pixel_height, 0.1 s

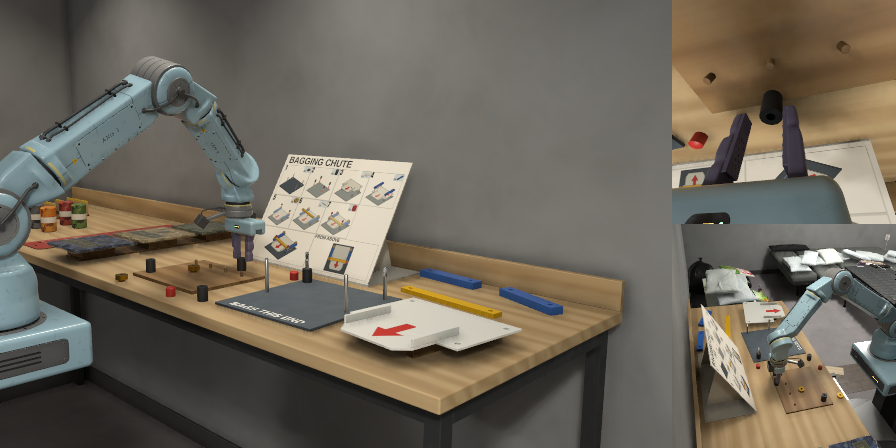R -229 332 1620, 0 100 0, -71 0 70, 34. Base. Camera 379, 0 16 99, 100 -1 0

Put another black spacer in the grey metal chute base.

R238256038
